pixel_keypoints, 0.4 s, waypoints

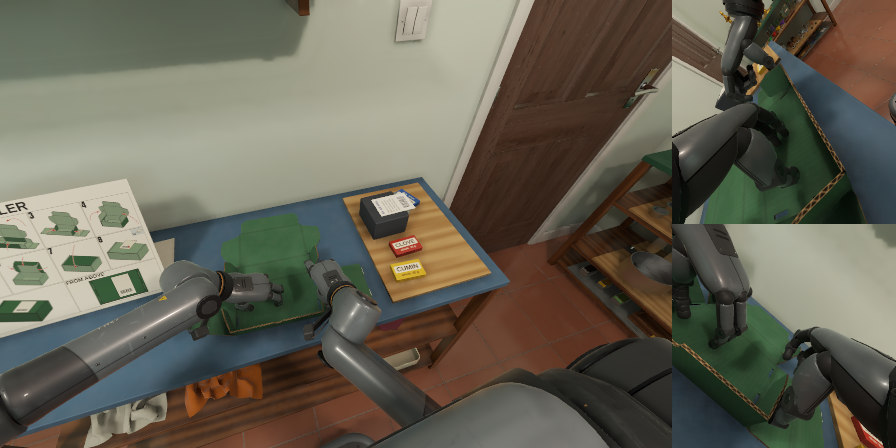R -41 156 703, -12 42 90, -37 -86 35, 29, tips 17 15 108, 27 78 109, 6 44 75, -13 40 67. L -187 201 700, -4 53 85, -95 26 -20, 46, tips 16 -18 123, 27 -83 124, 6 -77 124, -13 -41 62. Base. Camera 1448, 0 -68 -73

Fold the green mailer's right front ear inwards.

R470584485472612489467588486t501500499i500499500m500501500r500500500 L415598515414627513436616511t501499500i500501500m500501500r500501500 B500500500
